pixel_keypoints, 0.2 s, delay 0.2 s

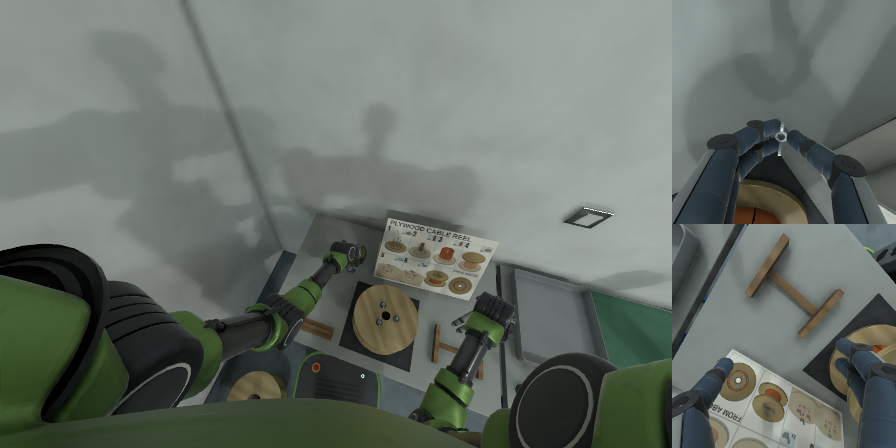R 465 322 801, 0 56 83, -90 35 -24, 112, tips 0 -65 145, 12 64 147, -12 64 147. L 84 190 1049, 1 55 83, 81 -49 32, 5, tips 0 12 145, 12 -11 147, -12 -11 146. Base. Camera 1033, 0 -56 -83

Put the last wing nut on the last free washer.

R653625500649625501618653498t500500500i500500500m500500500 L525530370524550381521552386t500492497i500505498m500505498
